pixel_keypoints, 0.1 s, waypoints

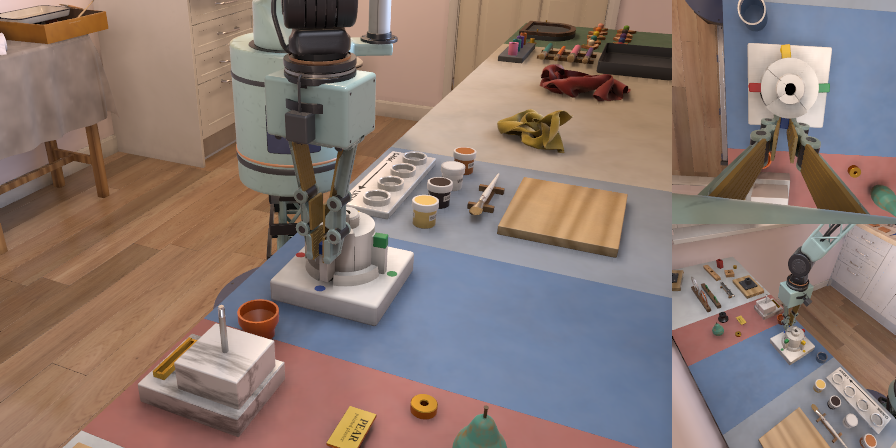R -17 26 930, 1 88 47, 87 22 -43, 13. Base. Camera 558, 0 -89 -46

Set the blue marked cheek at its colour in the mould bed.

R485413504481527500493533506 B500500500
